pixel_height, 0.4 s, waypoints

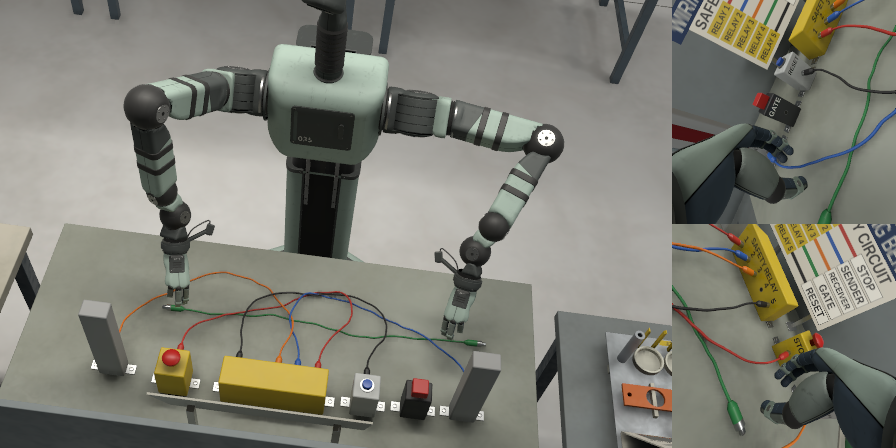R -253 1641 1002, -13 99 -5, 19 -2 -98, 30, tips 13 18 104, 20 60 105, 5 61 106, -8 34 55. L 390 1640 938, 11 99 -7, 39 3 92, 29, tips 13 -19 105, 20 -60 105, 6 -60 105, -8 -34 55. Base. Camera 1740, 6 80 60, 100 -7 0

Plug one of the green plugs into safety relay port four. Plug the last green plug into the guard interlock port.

R179292080502531498501t500499500i500500500m500500500r500500500 L475327081502471502501t500500500i500500500m500500499r500500499 B500500500
